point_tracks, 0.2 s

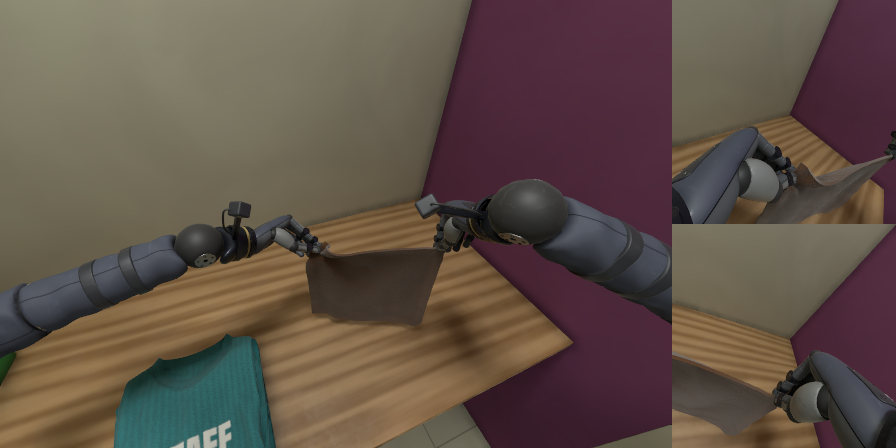R 207 42 514, -4 68 73, 14 -72 68, 0, tips 17 45 123, 23 52 126, 3 45 124, -13 47 121, -28 49 109. L -46 50 566, 82 47 31, -11 67 -74, 0, tips 18 -40 124, 22 -51 126, 4 -46 125, -13 -47 122, -28 -49 109. Base. Head 0 41. Camera 702, 0 -75 -66
0: (465.9, 198.3, 0.426)
1: (441.8, 248.5, 0.507)
2: (440.5, 240.6, 0.521)
3: (0.017, 0.045, 0.123)
4: (0.023, 0.052, 0.126)
5: (0.003, 0.045, 0.124)
6: (-0.013, 0.047, 0.121)
7: (-0.028, 0.049, 0.109)
10: (262.9, 219.4, 0.529)
11: (312.9, 249.5, 0.559)
12: (314.5, 242.7, 0.574)
13: (0.018, -0.040, 0.124)
14: (0.022, -0.051, 0.126)
15: (0.004, -0.046, 0.125)
16: (-0.013, -0.047, 0.122)
17: (-0.028, -0.049, 0.109)
base: (0.000, 0.000, 0.000)
head: (0.000, 0.722)

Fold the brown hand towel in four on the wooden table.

0: (466.0, 198.2, 0.426)
1: (441.9, 248.5, 0.507)
2: (440.5, 240.5, 0.521)
3: (0.021, 0.081, 0.101)
4: (0.018, 0.026, 0.113)
5: (0.005, 0.036, 0.119)
7: (-0.028, 0.050, 0.109)
10: (262.9, 219.4, 0.529)
11: (312.9, 249.6, 0.559)
12: (314.5, 242.7, 0.574)
13: (0.020, -0.078, 0.102)
14: (0.018, -0.026, 0.113)
15: (0.006, -0.035, 0.118)
